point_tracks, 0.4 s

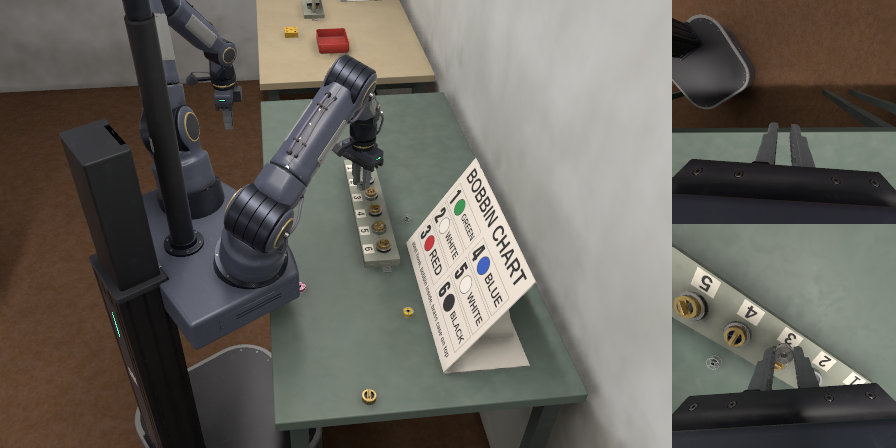R 70 -115 1799, -1 77 64, -72 -45 53, 24. L -308 -290 1878, 0 76 65, -2 -65 76, 15. Base. Camera 1155, 0 -76 -65
0: (361.7, 144.8, 1.722)
1: (366.2, 184.8, 1.787)
2: (354.4, 178.3, 1.810)
10: (223.4, 85.0, 1.800)
11: (228.6, 119.2, 1.891)
12: (227.3, 125.6, 1.864)
base: (0.000, 0.000, 0.000)

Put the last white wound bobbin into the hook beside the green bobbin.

0: (368.2, 130.3, 1.775)
1: (369.5, 167.8, 1.847)
2: (364.0, 164.9, 1.858)
10: (223.4, 85.0, 1.800)
11: (228.7, 119.2, 1.891)
12: (227.4, 125.7, 1.864)
